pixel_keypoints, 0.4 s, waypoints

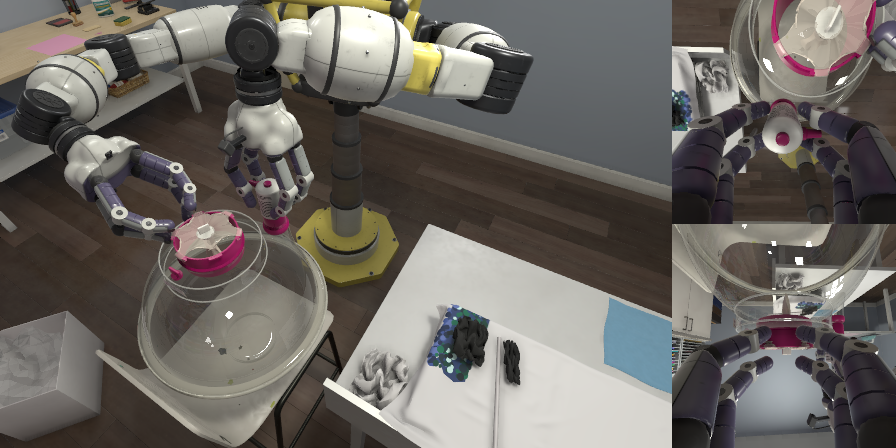R -345 -11 779, 78 62 9, 46 -66 59, 39, tips 29 -33 235, 29 32 234, -29 32 234, -29 -33 235. L -149 -60 829, -3 74 67, -86 -37 36, 44, tips 29 34 235, 29 -35 235, -29 -35 235, -29 35 235. Camera 1655, -2 -68 -74

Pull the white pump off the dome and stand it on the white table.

R294440503329507501351478506t500500500i500502501m500501500r500500500 L429391500427455497443465503t500492500i500509500m500510500r500490500
